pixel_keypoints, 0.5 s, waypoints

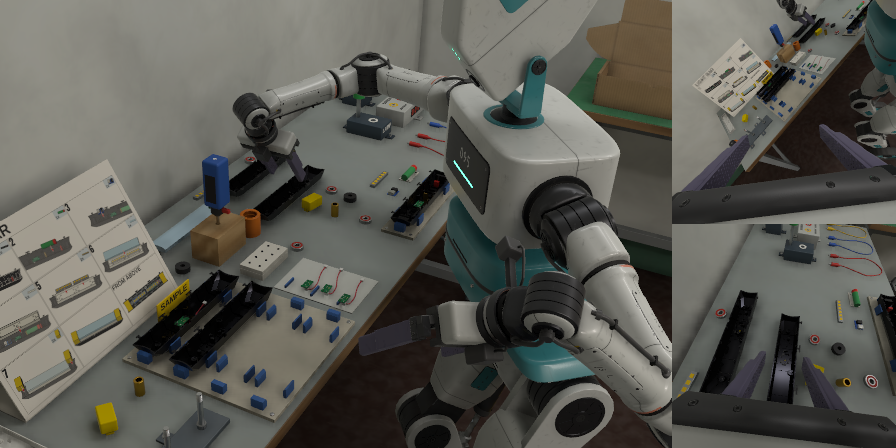R -118 -126 2000, 24 44 86, 89 25 -38, 67. L 99 164 1127, -55 29 79, 83 10 54, 128. Base. Camera 1009, 3 -85 -52

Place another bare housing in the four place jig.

R437410516438441515469453515 B500500500
